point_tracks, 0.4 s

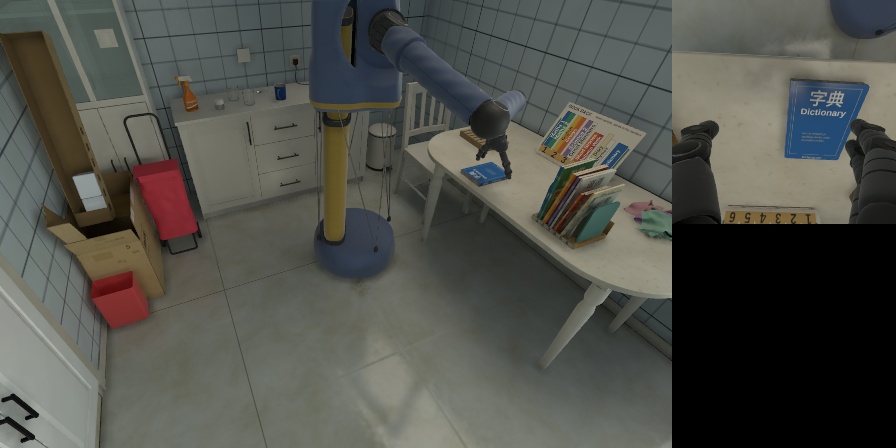R 767 -283 1733, 21 68 70, -39 -60 70, 152, tips 0 -97 173, 15 96 175, -15 96 175. Base. Camera 1754, 1 -77 -64
0: (495.7, 144.1, 1.648)
1: (505.9, 173.7, 1.673)
2: (480.9, 156.4, 1.792)
3: (0.000, -0.097, 0.173)
4: (0.015, 0.096, 0.175)
5: (-0.015, 0.096, 0.175)
base: (0.000, 0.000, 0.000)

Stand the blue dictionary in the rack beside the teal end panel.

0: (493.5, 135.5, 1.714)
1: (499.3, 165.7, 1.733)
2: (475.6, 149.5, 1.853)
5: (-0.015, 0.095, 0.175)
base: (0.000, 0.000, 0.001)
